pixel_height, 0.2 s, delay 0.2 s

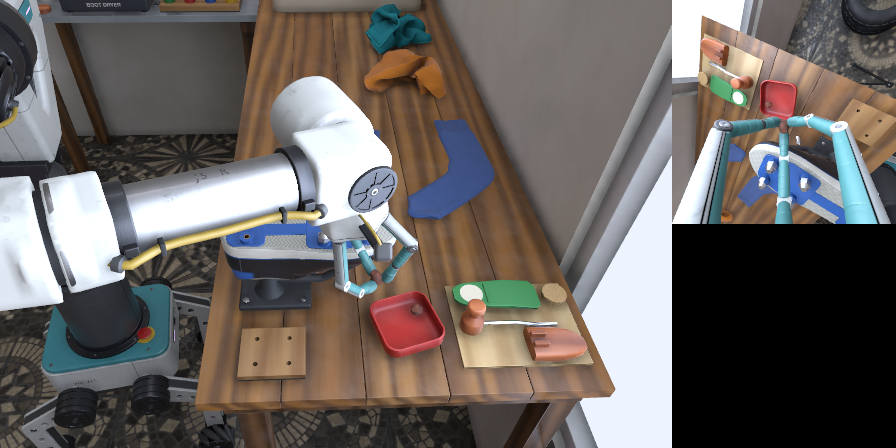R 63 558 471, 26 95 16, -96 24 10, 11, tips 0 -12 198, 10 6 199, -11 7 198. Base. Camera 710, 1 70 72, 100 -1 0

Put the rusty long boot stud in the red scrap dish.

R402291114536603512499t500518493i477486489m521485490
